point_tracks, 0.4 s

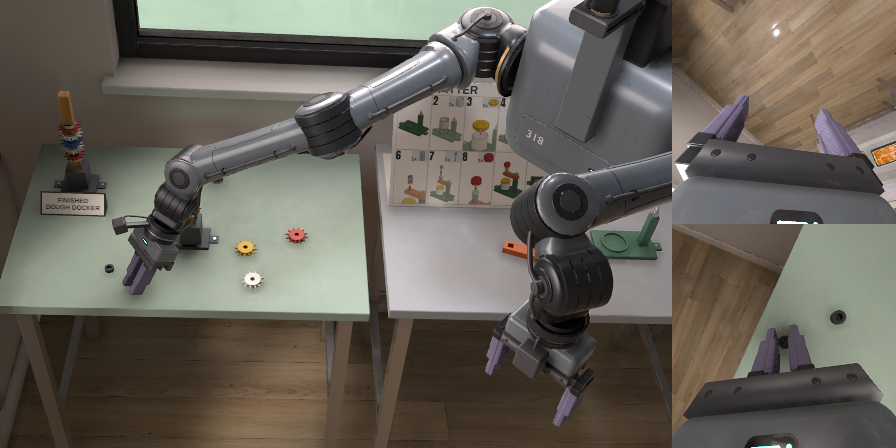R -399 119 1760, -48 79 38, -58 -61 53, 18. L 243 206 1121, -7 69 72, 72 53 -44, 94. Base. Camera 1390, 7 -69 -72
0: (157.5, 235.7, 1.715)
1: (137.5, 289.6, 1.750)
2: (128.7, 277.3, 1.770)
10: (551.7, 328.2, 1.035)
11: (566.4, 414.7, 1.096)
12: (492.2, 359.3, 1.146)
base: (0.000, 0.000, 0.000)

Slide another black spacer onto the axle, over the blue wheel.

0: (157.0, 216.4, 1.683)
1: (135.9, 270.7, 1.720)
2: (128.4, 260.4, 1.737)
